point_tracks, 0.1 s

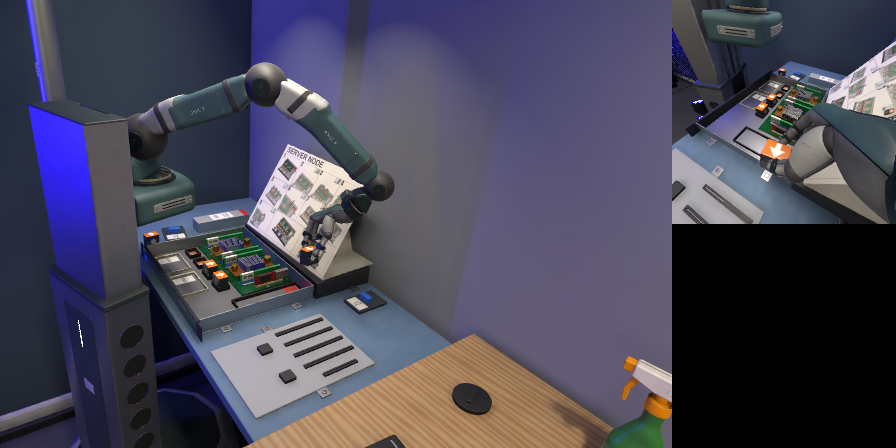R -64 64 1164, -40 91 -9, -69 -23 69, 12, tips 16 27 124, 16 64 125, 7 45 63. Base. Camera 1548, 9 -91 -40
0: (328.6, 205.5, 1.175)
1: (314.0, 249.9, 1.153)
2: (305.8, 246.5, 1.175)
3: (0.016, 0.027, 0.124)
4: (0.016, 0.064, 0.125)
5: (0.007, 0.045, 0.063)
base: (0.000, 0.000, 0.000)

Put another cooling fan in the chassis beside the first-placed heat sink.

0: (325.6, 202.0, 1.174)
1: (309.2, 245.9, 1.163)
2: (303.6, 243.2, 1.175)
3: (0.019, 0.051, 0.116)
4: (0.019, 0.042, 0.117)
